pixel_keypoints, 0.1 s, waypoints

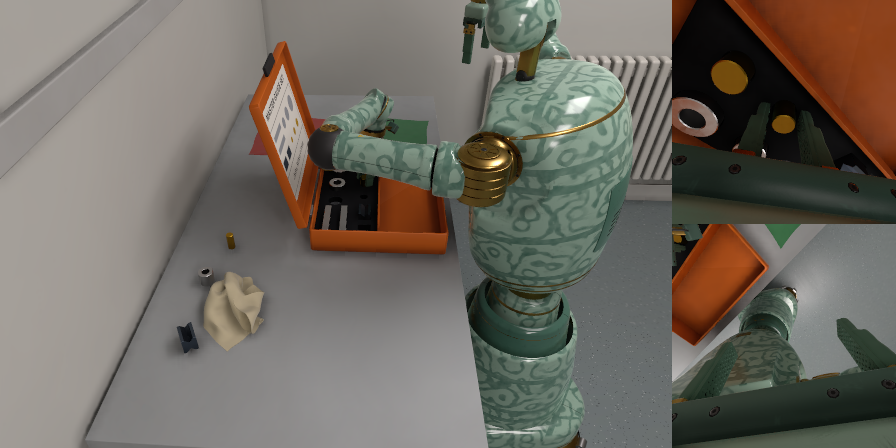R 352 -435 1323, 3 78 62, 56 -53 64, 110. L 80 -126 1452, -10 82 57, 50 53 -68, 31. Base. Camera 861, -2 -78 -62

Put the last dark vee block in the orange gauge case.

R645166500 L534362492 B500500500
